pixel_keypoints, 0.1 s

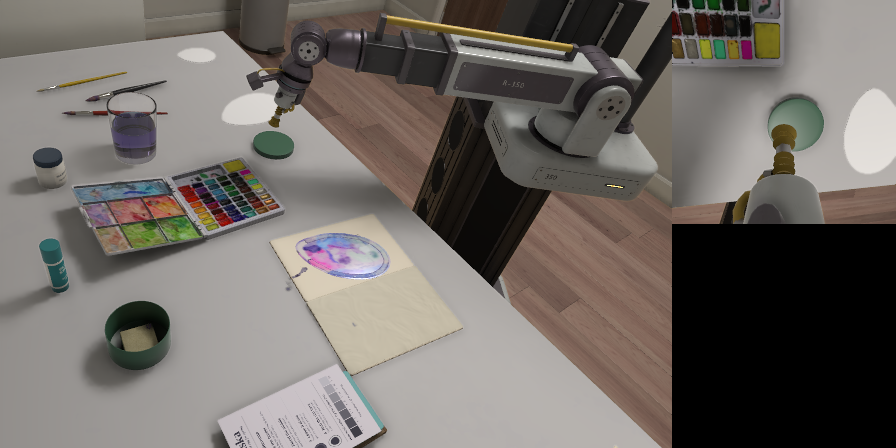R -132 -212 1134, -41 69 60, -71 -65 26, 40. Camera 1583, 18 -71 -68

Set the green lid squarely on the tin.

R459284533451366534432341534
